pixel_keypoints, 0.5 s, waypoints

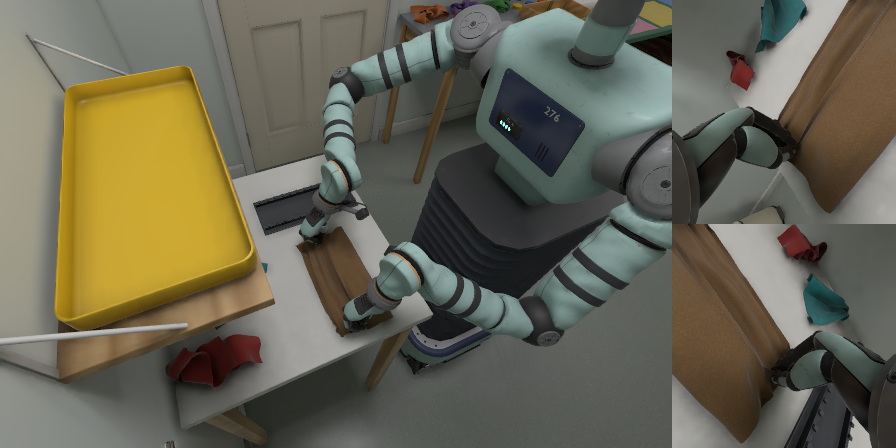R -45 40 835, 11 45 89, -84 52 -16, 0, tips 13 35 105, 19 40 105, 3 37 104. L 56 208 711, 18 63 75, 95 -31 3, 0, tips 14 -38 102, 20 -47 105, 4 -43 103. Base. Camera 709, 3 -59 -80

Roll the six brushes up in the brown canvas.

R477487504488517504481523504t503524489i496485492m502495496 L521601505535640503523647503t501485492i497512495m500503499
